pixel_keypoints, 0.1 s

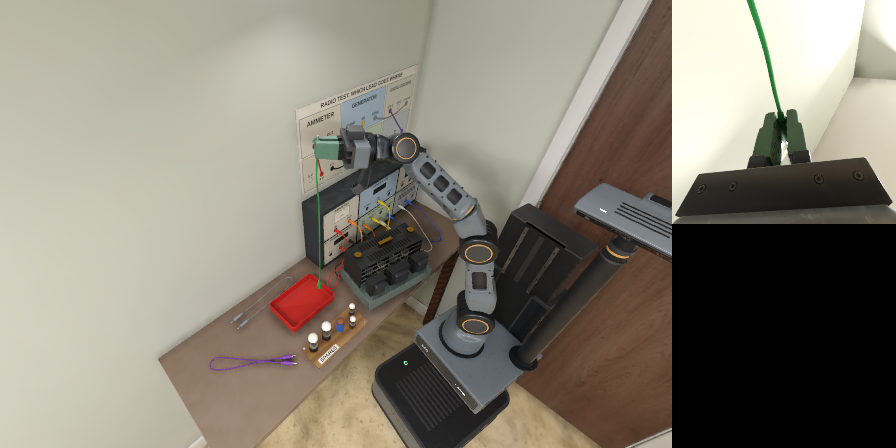R -35 -170 727, -99 3 -16, 14 64 -76, 11. Base. Camera 1039, 1 -73 -68

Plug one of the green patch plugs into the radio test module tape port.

R535386500482382495484388506
